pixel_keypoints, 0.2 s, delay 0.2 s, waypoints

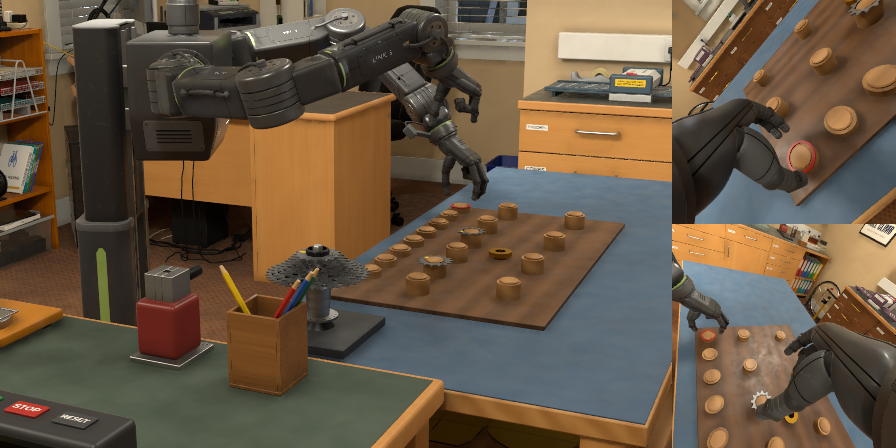R 213 -190 1899, -10 85 51, 94 -10 34, 48, tips 12 -2 105, 12 80 105, 5 37 62, -8 34 55, -18 32 50. L 261 -65 2193, 1 97 26, -84 -14 52, 52, tips 12 -7 104, 20 -72 105, 5 -72 105, -9 -34 55, -18 -33 50. Base. Camera 557, -1 -97 -26

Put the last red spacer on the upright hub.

R627249500t500500500i500499500m500500500r500500499l500500500 L624380502606461503639468502t500500500i500500500m500500500r500500500l500500500 B500500501
